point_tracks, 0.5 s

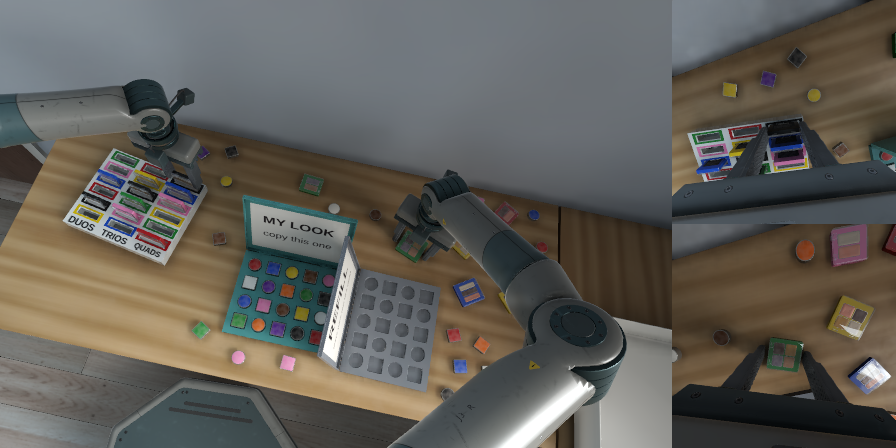R 176 49 1038, -7 37 93, 82 55 -15, 70. L -342 -106 1004, -7 37 93, 93 37 -8, 57. Camera 978, 7 -37 -93
0: (424.6, 225.2, 0.927)
1: (394.8, 233.5, 1.045)
2: (427.8, 255.0, 1.031)
10: (167.8, 147.7, 0.893)
11: (198.0, 182.1, 1.001)
12: (167.0, 169.5, 1.007)

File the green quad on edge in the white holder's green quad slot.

0: (424.6, 225.2, 0.927)
1: (399.1, 236.3, 1.043)
2: (423.3, 252.1, 1.033)
10: (167.9, 147.9, 0.894)
11: (201.1, 183.4, 1.002)
12: (164.0, 168.4, 1.009)
